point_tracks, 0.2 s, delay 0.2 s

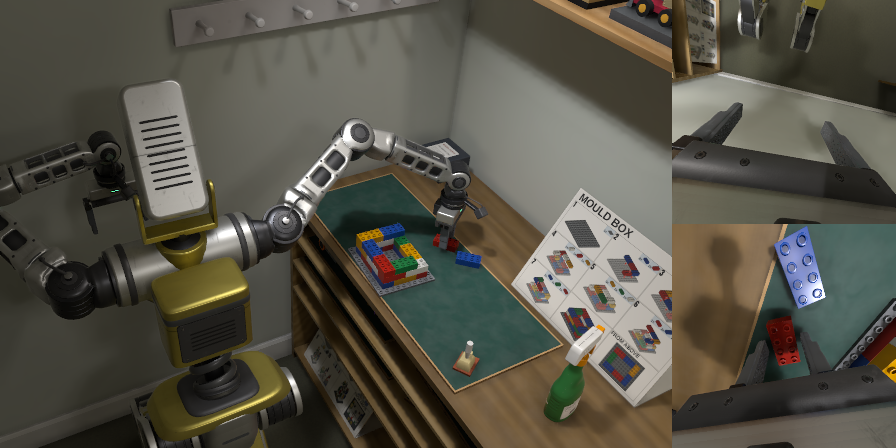R 300 40 1854, -3 78 63, -46 55 -70, 46. L -518 -6 1644, -3 78 63, -89 27 -38, 110. Base. Camera 1216, 3 -78 -63
0: (451.8, 202.4, 1.779)
1: (449.9, 231.1, 1.877)
2: (441.6, 244.7, 1.831)
10: (110.4, 179.5, 1.569)
11: (91.6, 227.7, 1.620)
12: (146.0, 213.2, 1.669)
base: (0.000, 0.000, 0.000)

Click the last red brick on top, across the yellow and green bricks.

0: (451.5, 203.8, 1.782)
1: (449.7, 232.5, 1.880)
2: (441.3, 246.0, 1.834)
10: (110.4, 179.5, 1.569)
11: (91.6, 227.8, 1.620)
12: (146.0, 213.2, 1.669)
